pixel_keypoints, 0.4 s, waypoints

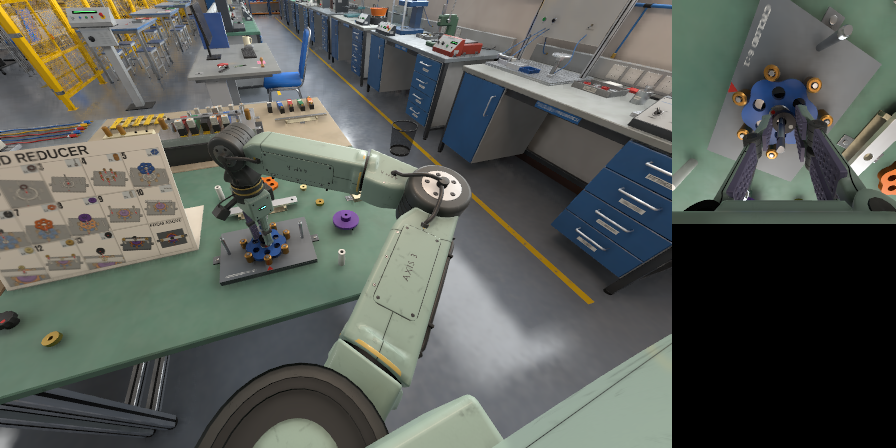R -188 27 617, 0 69 72, -71 -51 49, 28. Base. Camera 521, 0 -69 -72

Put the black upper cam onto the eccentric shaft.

R416463504432522507423510499 B500500500
